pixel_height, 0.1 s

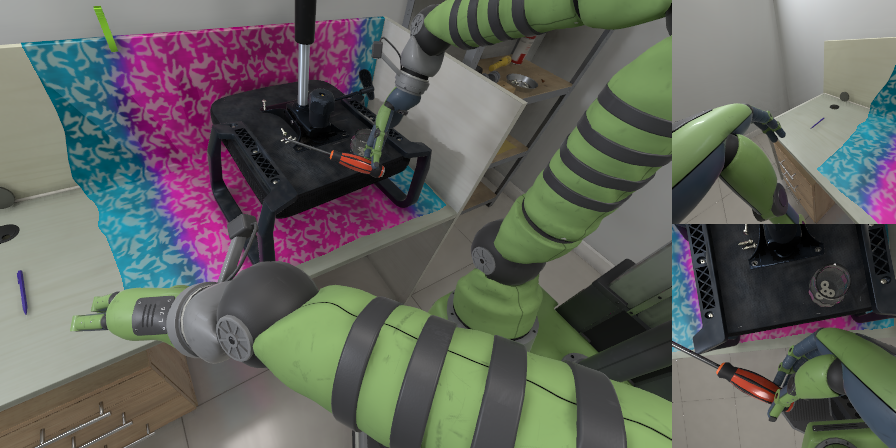R 121 400 513, -23 60 -76, -3 78 63, 25, tips 15 22 147, 24 62 144, 6 63 144. L -174 415 181, -19 91 36, 98 14 17, 118, tips 15 28 141, 23 -110 144, 6 -110 144. Camera 785, 8 76 65, 99 -11 0

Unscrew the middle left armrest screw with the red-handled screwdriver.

R373162385500500500485t504537496i496478491m499487495 L193290291526512502500
